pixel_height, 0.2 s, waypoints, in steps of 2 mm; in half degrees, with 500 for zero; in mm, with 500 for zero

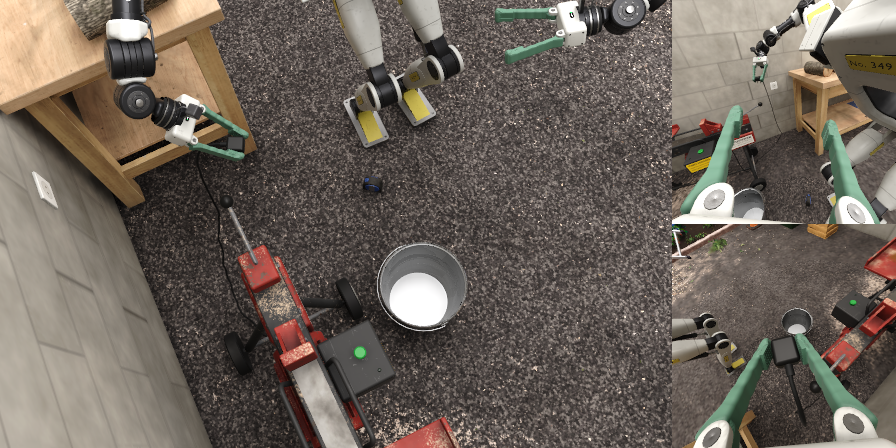R -297 1321 640, 72 68 -11, -15 -1 -99, 35. L 300 1248 855, -99 13 -7, -3 28 96, 124. Camera 2295, -5 95 32, 100 6 0

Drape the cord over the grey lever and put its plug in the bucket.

R225148508499512499488 L504034523
